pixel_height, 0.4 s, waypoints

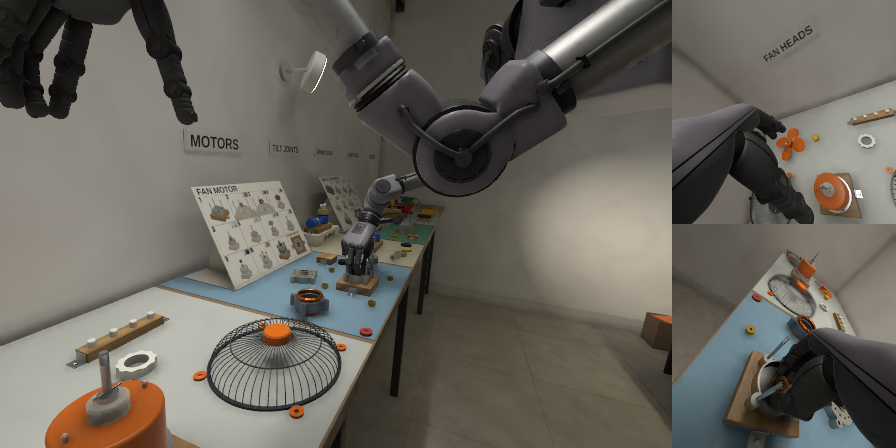R 84 311 874, -1 100 -1, -56 -1 -83, 21, tips 15 29 124, 22 68 125, 5 64 125, -12 43 56, -28 40 51. L -195 -35 298, 0 100 0, 100 0 5, 96, tips 15 12 123, 26 -105 124, 5 -106 125, -16 -106 122, -40 -102 103. Base. Camera 360, 1 20 98, 100 -5 0

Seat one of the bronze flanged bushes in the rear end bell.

R359266060497500502501t500499500i500498500m500504501r500500500l500500500 L116105395 B500500500
